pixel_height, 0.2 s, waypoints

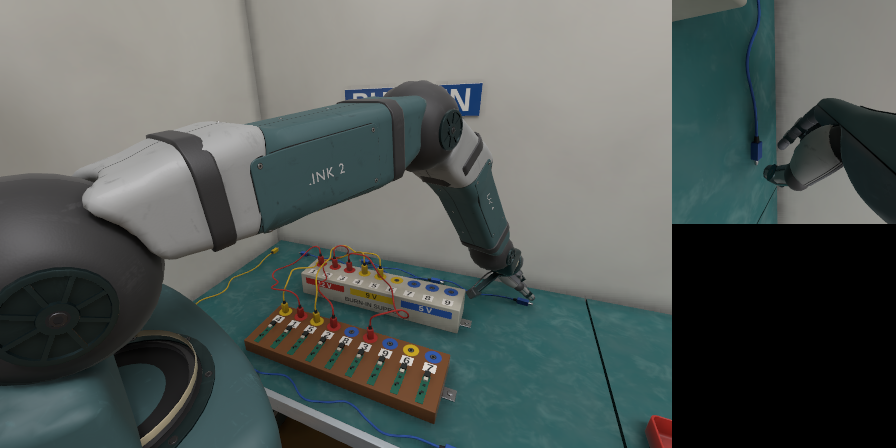R 416 468 648, 67 74 -8, 12 0 99, 15, tips 15 26 124, 15 68 126, 6 43 71. Base. Camera 508, -2 39 92, 100 6 0

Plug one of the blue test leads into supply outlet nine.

R522294026499491485501t500500500i500500500m500500503 B500500500
